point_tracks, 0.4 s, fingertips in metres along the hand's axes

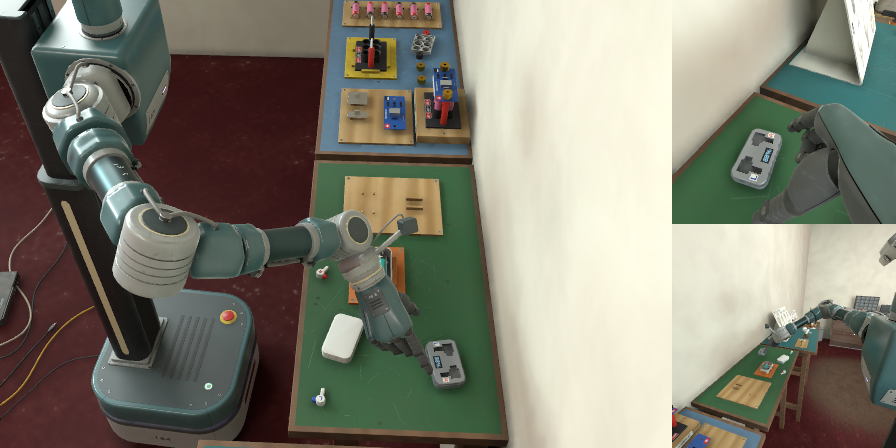R 141 191 1171, 54 53 66, 11 73 -68, 69, tips 15 -10 124, 15 104 124, 6 44 74, -10 40 66, -21 39 59. Base. Camera 1049, 0 -68 -74
0: (383.9, 305.3, 1.092)
1: (414.7, 315.9, 1.201)
2: (424.9, 360.7, 1.141)
3 thumb: (0.015, -0.010, 0.124)
4 index: (0.015, 0.104, 0.124)
5 middle: (0.006, 0.044, 0.074)
6 ring: (-0.010, 0.040, 0.066)
7 little: (-0.021, 0.039, 0.059)
base: (0.000, 0.000, 0.000)

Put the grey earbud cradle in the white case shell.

0: (390.1, 325.1, 1.092)
1: (425.5, 331.0, 1.197)
2: (437.2, 376.6, 1.137)
4 index: (0.015, 0.104, 0.125)
5 middle: (0.006, 0.044, 0.073)
7 little: (-0.021, 0.040, 0.059)
